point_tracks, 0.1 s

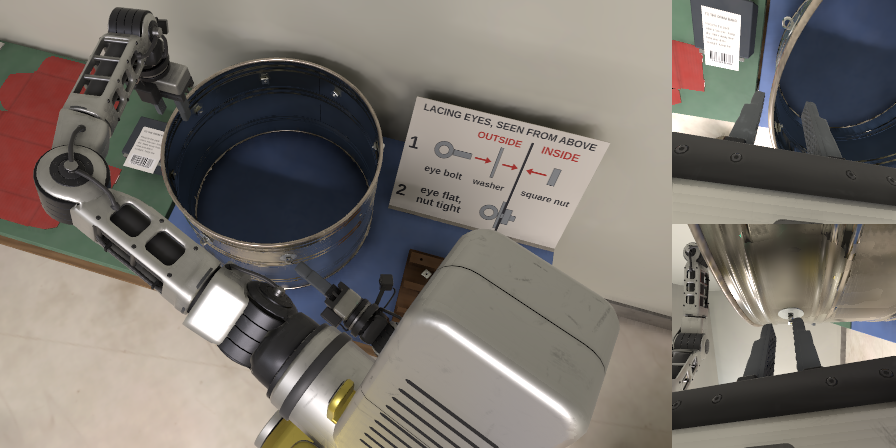R -60 87 953, -78 -60 20, 5 26 96, 20. L -316 -221 993, 1 40 92, 95 27 -13, 42. Base. Camera 1117, 1 -41 -91
0: (353.2, 310.4, 0.928)
1: (301.5, 267.8, 0.933)
2: (304.0, 271.5, 0.972)
10: (151.5, 67.1, 0.883)
11: (186.8, 113.1, 0.989)
12: (157.6, 105.2, 0.997)
base: (0.000, 0.000, 0.000)

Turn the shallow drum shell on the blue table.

0: (372.2, 299.5, 0.936)
1: (316.9, 263.0, 0.930)
2: (321.2, 260.2, 0.970)
10: (167.7, 72.5, 0.897)
11: (204.7, 118.0, 0.999)
12: (177.4, 110.0, 1.013)
